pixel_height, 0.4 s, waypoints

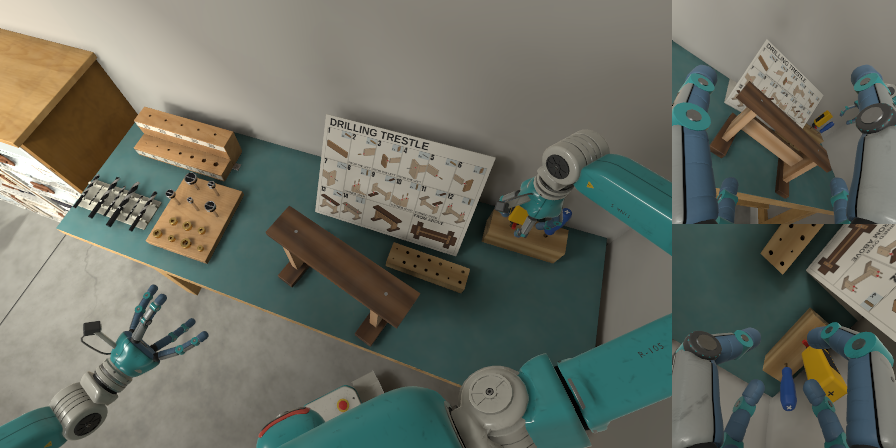R 337 740 359, -1 100 0, 44 1 90, 54, tips 0 -34 123, 34 0 123, 0 33 123, -34 0 123. L -350 716 171, 62 8 78, 4 -100 7, 126, tips 0 73 123, 73 0 123, 0 -73 123, -73 0 123. Base. Camera 1025, -6 90 44, 100 7 0

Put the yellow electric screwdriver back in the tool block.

done
